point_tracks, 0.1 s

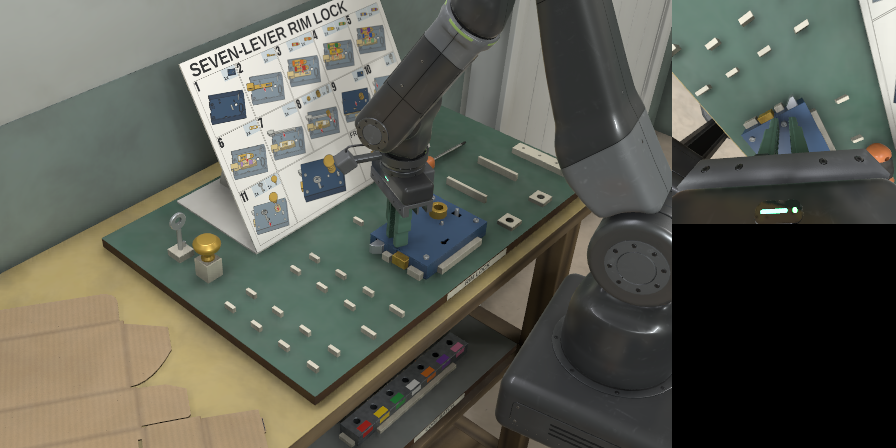R 91 15 1319, -2 80 60, -38 -56 73, 14. Base. Camera 1694, 2 -79 -61
0: (401.5, 165.5, 1.246)
1: (401.2, 239.3, 1.306)
2: (391.4, 226.3, 1.331)
base: (0.000, 0.000, 0.000)

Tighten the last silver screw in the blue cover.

0: (400.7, 165.7, 1.247)
1: (405.1, 237.2, 1.311)
2: (386.6, 228.4, 1.328)
